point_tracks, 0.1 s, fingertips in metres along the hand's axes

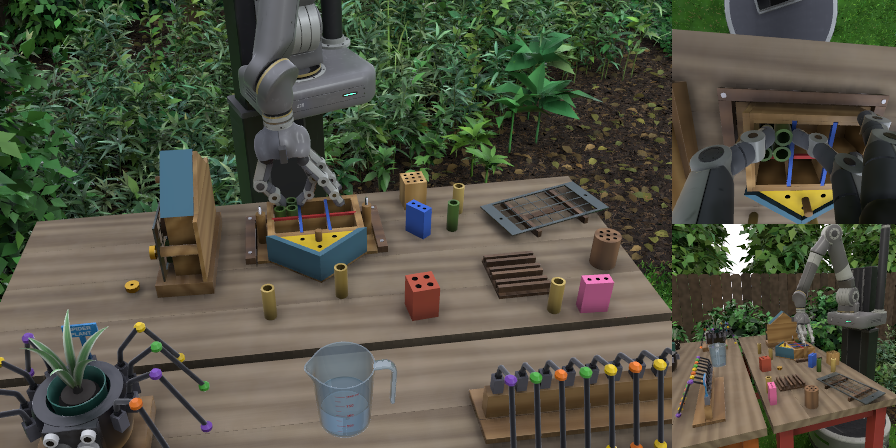R -95 -55 1486, 10 82 57, 99 -14 3, 18, tips 0 -23 175, 30 99 175, 0 19 177, -30 99 175. Base. Camera 863, -4 -83 -56
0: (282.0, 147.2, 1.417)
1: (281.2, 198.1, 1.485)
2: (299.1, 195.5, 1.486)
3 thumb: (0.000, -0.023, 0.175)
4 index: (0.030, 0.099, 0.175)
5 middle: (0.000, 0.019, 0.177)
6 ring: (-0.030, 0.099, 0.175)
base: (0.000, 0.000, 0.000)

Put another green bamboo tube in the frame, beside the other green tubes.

0: (282.0, 147.1, 1.417)
1: (284.6, 197.5, 1.485)
2: (295.7, 196.0, 1.486)
3 thumb: (0.000, -0.018, 0.174)
5 middle: (0.000, 0.012, 0.175)
